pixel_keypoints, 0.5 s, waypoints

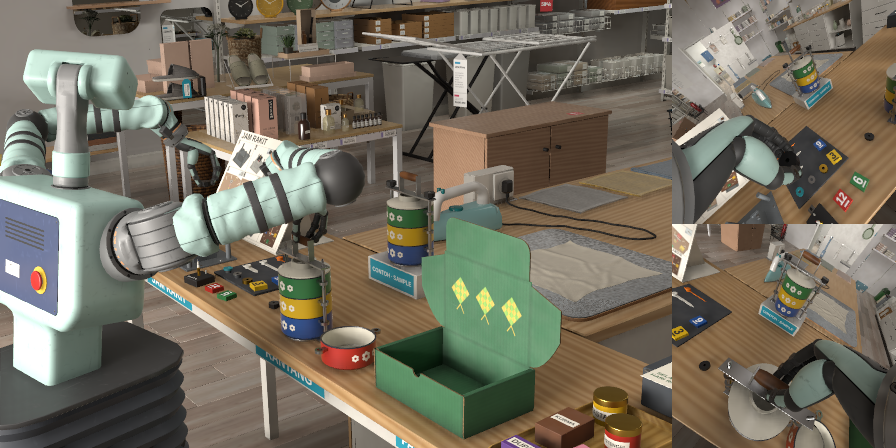R -68 29 1973, -28 87 40, 83 1 56, 14, tips 13 24 105, 18 50 106, 4 51 105. L -311 -103 2247, 14 99 6, -90 15 -41, 18, tips 13 -24 104, 18 -53 105, 3 -55 105. Base. Camera 812, -4 -96 -29

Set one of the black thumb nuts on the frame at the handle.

R483445500457520498477520502t500492499i500512499m500510500 L363361500366435501375434499t501487496i500509497m500505498 B500500500
